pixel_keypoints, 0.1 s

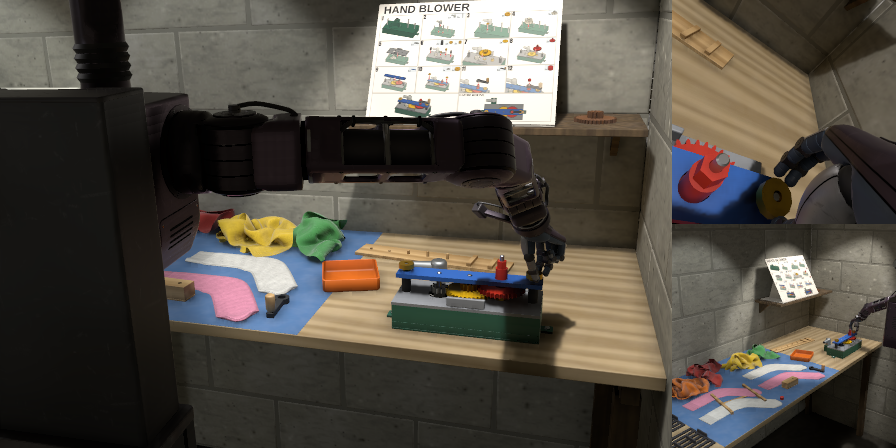R 363 90 1254, 4 96 29, 68 -24 69, 29, tips 3 25 102, 20 66 105, 6 66 105, -8 34 56, -18 33 50. Base. Camera 579, -4 -96 -29

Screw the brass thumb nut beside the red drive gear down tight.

R699478502687579498703565505t513487503i499501500m500501500r500500500l500500500
